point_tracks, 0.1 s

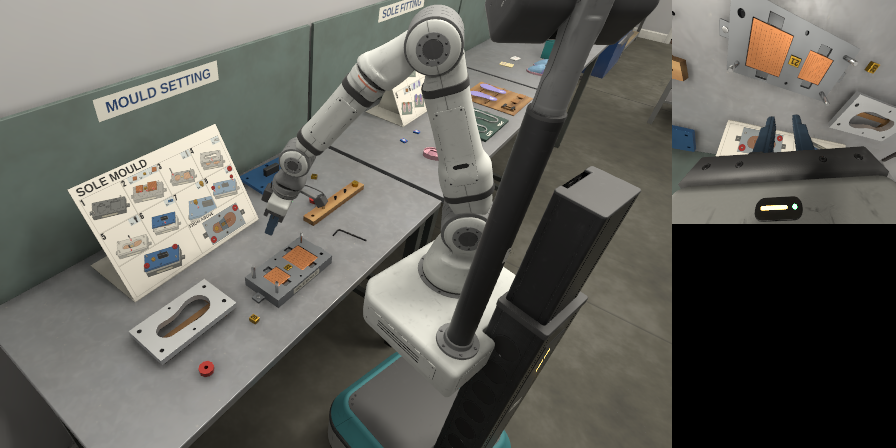R -161 5 1143, -35 68 65, -21 62 -76, 24. Base. Camera 885, 6 -76 -64
0: (284.0, 190.3, 1.066)
1: (273.6, 219.7, 1.160)
2: (268.1, 230.4, 1.127)
base: (0.000, 0.000, 0.000)

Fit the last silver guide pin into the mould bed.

0: (298.7, 176.6, 1.105)
1: (288.7, 204.9, 1.202)
2: (281.5, 214.3, 1.170)
